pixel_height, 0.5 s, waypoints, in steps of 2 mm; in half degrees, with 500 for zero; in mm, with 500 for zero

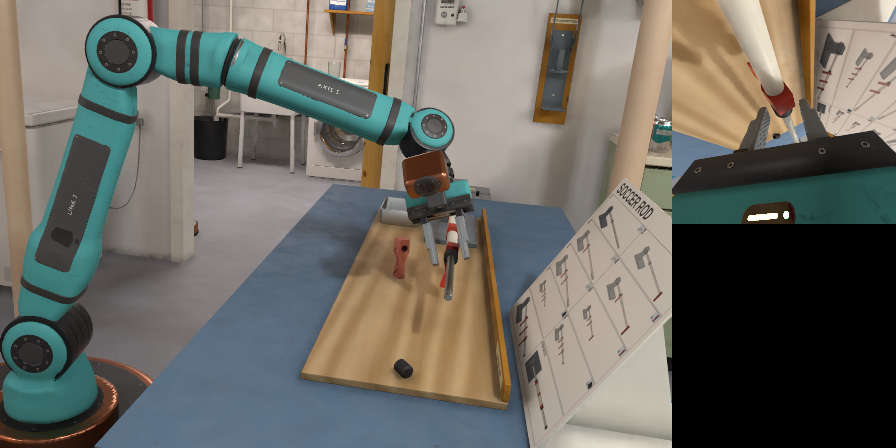R 219 356 1046, 20 82 -54, 92 -34 -18, 42. Camera 1264, 2 29 96, 100 -6 0

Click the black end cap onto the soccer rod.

R447248461500499500504
